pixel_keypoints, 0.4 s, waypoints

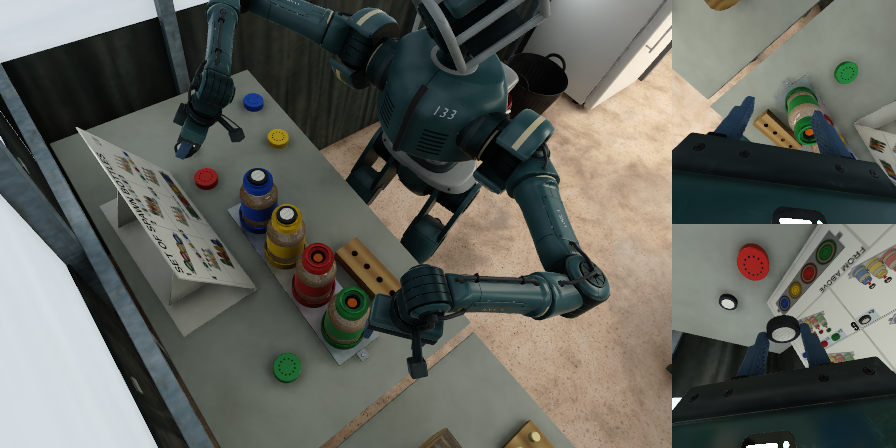R -350 -182 1015, -55 40 74, -9 85 -52, 43. L 100 201 781, -12 51 85, -97 -24 1, 76. Base. Camera 996, 12 -52 -85

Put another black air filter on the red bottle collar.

R416372431396404434393435437 L572633500 B500500500
